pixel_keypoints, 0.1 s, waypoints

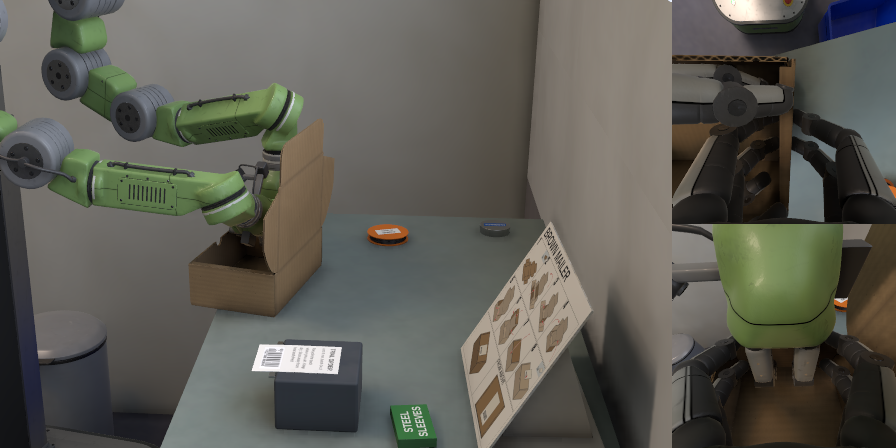R -107 6 1874, 28 19 94, 94 12 -31, 88, tips 18 -52 146, 18 52 147, -18 51 147, -18 -52 146. L -102 36 1904, 0 94 35, 33 -33 89, 7, tips 18 13 144, 18 -11 144, -18 -10 144, -18 12 144. Base. Camera 1519, 0 -94 -35

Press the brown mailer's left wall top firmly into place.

R417498503412511503469522503t500500500i500501500m500501500r500500500 L443435500446525498441531501t500499500i500502500m500502499r500495499 B500500500
